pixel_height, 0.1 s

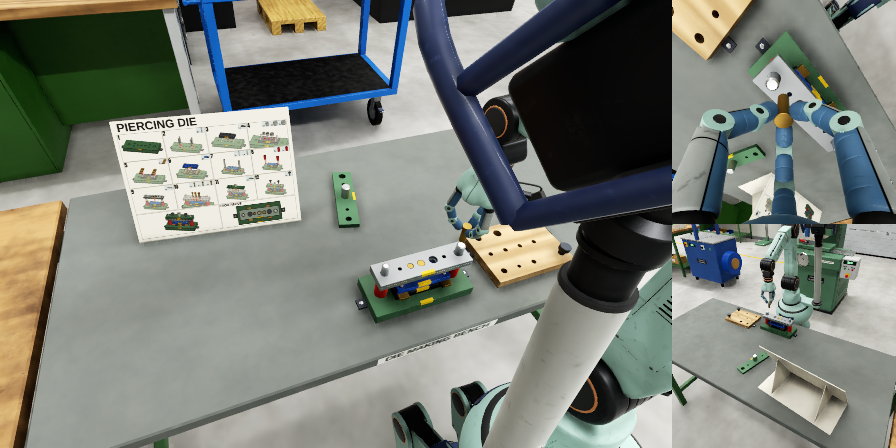R 287 553 526, 1 100 2, -79 1 -61, 14, tips 0 -15 146, 12 7 146, -13 8 146. Base. Camera 759, 2 73 69, 100 -3 0

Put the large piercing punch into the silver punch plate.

R446233188499500501487t500508496i490493494m510493495
